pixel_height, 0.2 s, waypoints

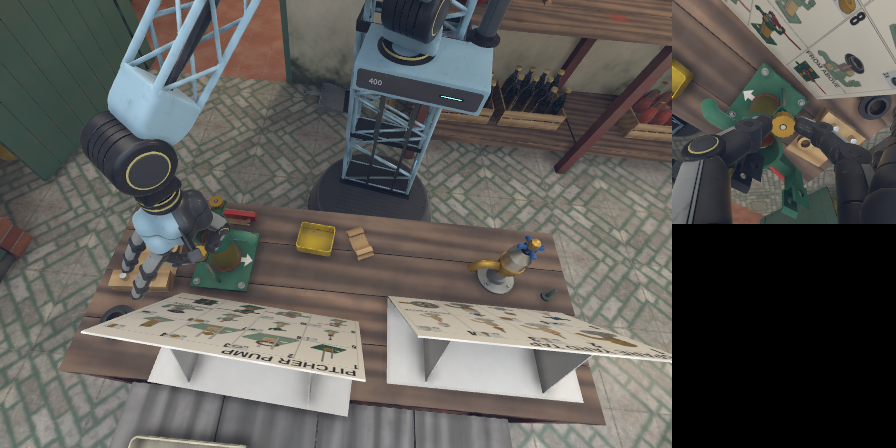R -245 601 288, -1 100 0, -84 -1 -54, 23, tips 0 -25 175, 30 120 161, 0 21 178, -30 120 160. Base. Camera 780, 4 86 51, 100 -5 0

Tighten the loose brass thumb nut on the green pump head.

R196250179500502500484t500527489i500492506m500461480r500492506 B500500500
